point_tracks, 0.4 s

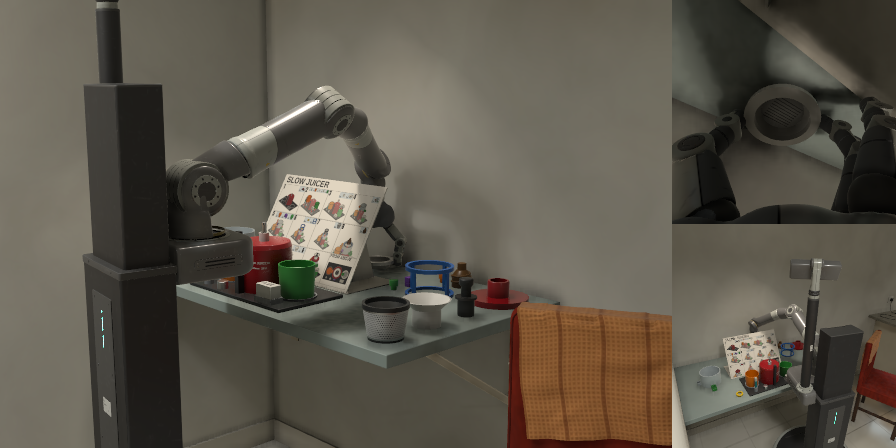R 118 98 2565, 5 94 33, -96 -5 29, 95, tips 0 -62 176, 30 105 171, 0 56 178, -30 104 172. Base. Camera 1317, -1 -98 -17
0: (373.9, 217.8, 2.525)
1: (394.9, 258.0, 2.548)
2: (356.5, 255.6, 2.581)
3: (0.000, -0.062, 0.176)
4: (0.030, 0.105, 0.171)
5: (0.000, 0.056, 0.178)
6: (-0.030, 0.104, 0.172)
base: (0.000, 0.000, 0.000)

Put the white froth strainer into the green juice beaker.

0: (379.2, 191.8, 2.512)
1: (395.2, 234.1, 2.527)
2: (362.1, 230.5, 2.562)
3: (0.000, -0.053, 0.176)
4: (0.030, 0.098, 0.176)
5: (0.000, 0.042, 0.177)
6: (-0.030, 0.099, 0.175)
